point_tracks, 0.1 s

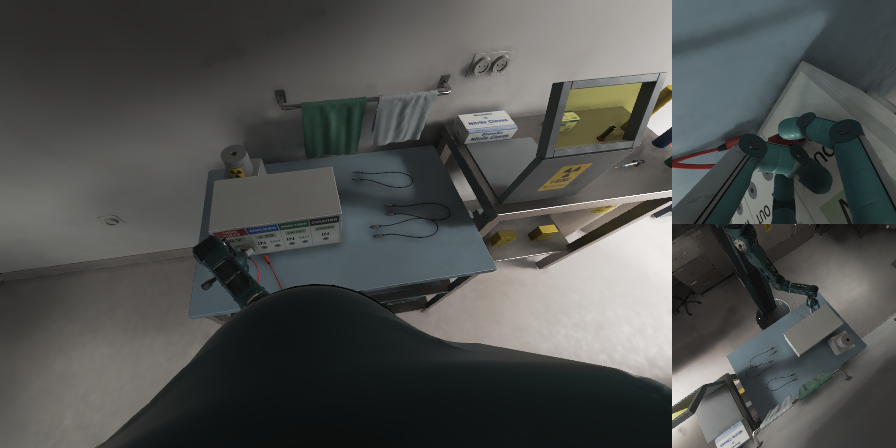R -318 112 855, -9 -11 99, -13 -98 -12, 20, tips 0 29 105, 3 2 144, -19 11 153. Base. Camera 843, 0 -52 -86
0: (230.0, 265.6, 0.736)
1: (242.5, 261.6, 0.857)
2: (240.5, 250.2, 0.853)
3: (0.000, 0.029, 0.105)
4: (0.003, 0.002, 0.144)
5: (-0.019, 0.011, 0.153)
base: (0.000, 0.000, 0.000)

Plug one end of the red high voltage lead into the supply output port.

0: (229.9, 264.1, 0.738)
1: (242.0, 258.1, 0.858)
2: (240.7, 250.9, 0.855)
4: (-0.001, 0.000, 0.143)
5: (0.005, -0.005, 0.139)
